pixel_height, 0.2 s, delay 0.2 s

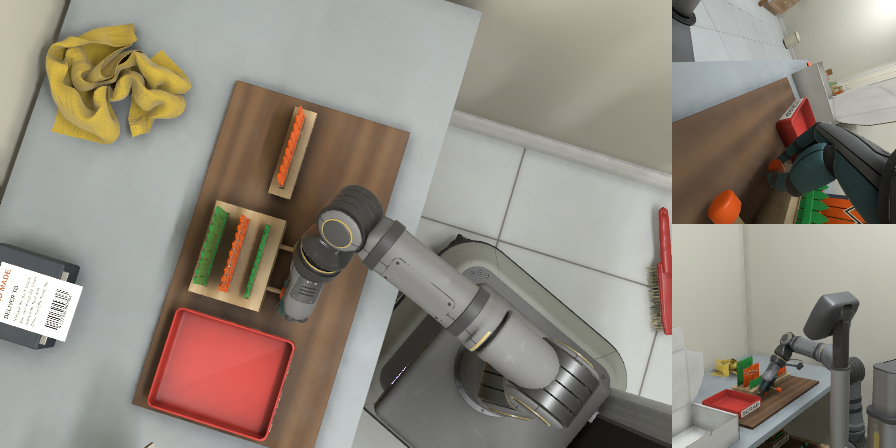R -69 1230 17, -35 93 10, -28 0 -96, 6, tips 13 27 105, 13 53 106, 6 38 54. Camera 1268, 0 100 9, 100 0 0

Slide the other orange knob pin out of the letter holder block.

R289293038500500500494t502508498i501493497m500500500
